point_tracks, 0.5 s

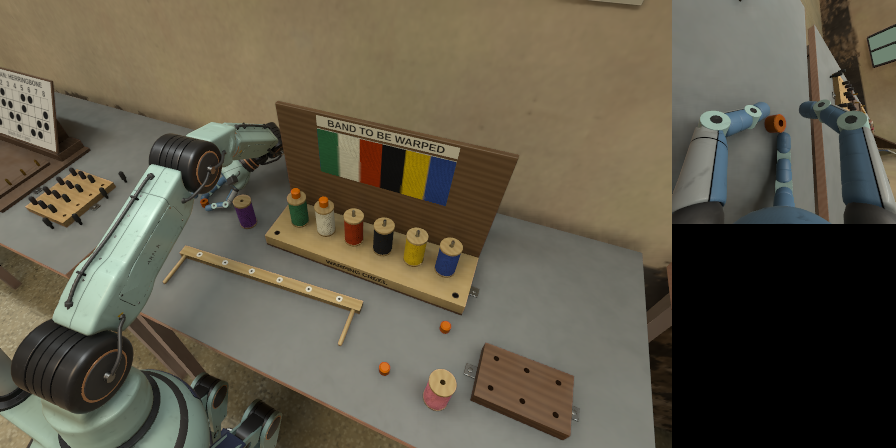R -368 -69 1055, -77 63 9, -62 -77 14, 39, tips 0 -27 147, 24 14 146, -24 14 147. Base. Camera 753, -4 -66 -75
0: (235.3, 170.4, 1.045)
1: (209.2, 206.3, 1.051)
2: (197.1, 190.1, 1.059)
3: (0.000, -0.027, 0.147)
4: (0.024, 0.014, 0.146)
5: (-0.024, 0.014, 0.147)
base: (0.000, 0.000, 0.000)

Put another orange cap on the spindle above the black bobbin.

0: (235.3, 170.4, 1.045)
1: (208.2, 204.9, 1.052)
2: (198.2, 191.5, 1.059)
3: (0.000, -0.018, 0.146)
5: (-0.018, 0.011, 0.147)
